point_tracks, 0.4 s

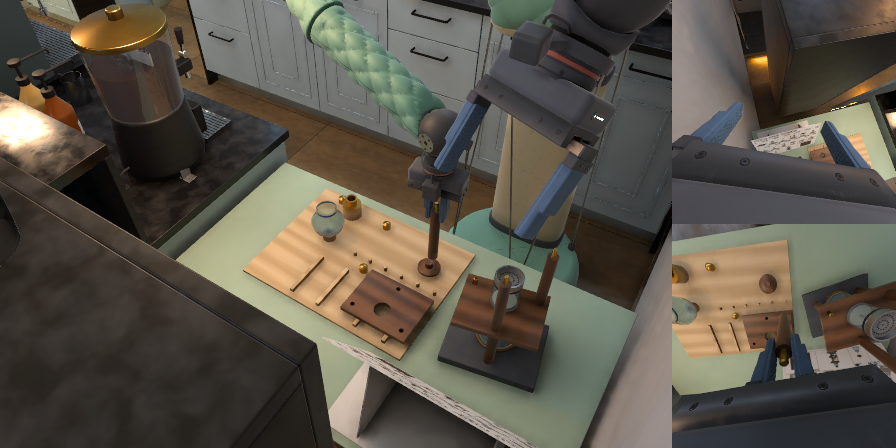R 207 -22 1209, 7 69 72, 87 31 -38, 20. L 145 -33 562, -43 82 37, -49 -56 67, 110. Camera 1164, -7 -69 -72
0: (438.2, 168.9, 1.122)
1: (425.8, 209.6, 1.217)
2: (444.0, 215.6, 1.201)
10: (556.7, 75.4, 0.518)
11: (443.8, 156.4, 0.606)
12: (533.0, 227.5, 0.519)

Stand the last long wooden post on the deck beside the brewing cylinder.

0: (480.9, 172.1, 1.054)
1: (469.0, 216.9, 1.144)
2: (479.0, 220.1, 1.137)
10: (558.7, 77.3, 0.517)
11: (445.3, 157.9, 0.605)
12: (534.8, 229.5, 0.518)
